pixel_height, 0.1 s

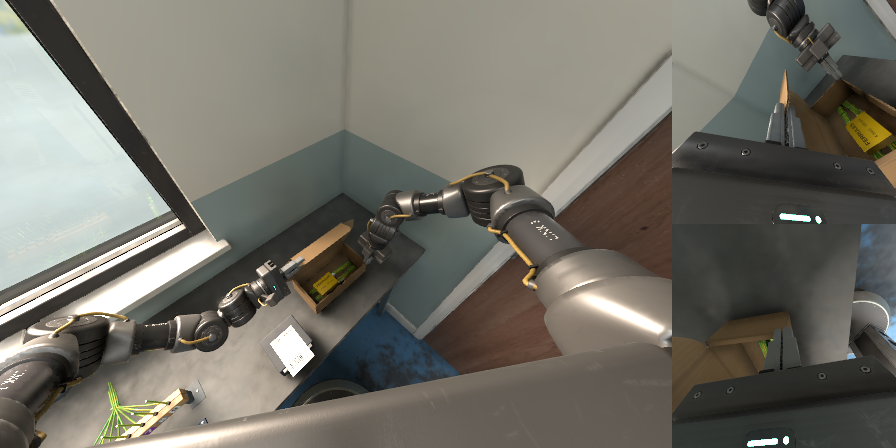R 118 729 447, -14 99 4, 68 12 -72, 1. L -108 602 363, 73 0 68, 25 93 -28, 2. Base. Head -9 49. Camera 817, 0 76 65, 100 0 0

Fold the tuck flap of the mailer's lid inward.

R366259086500500500505 L299260219492500492522 B500500500
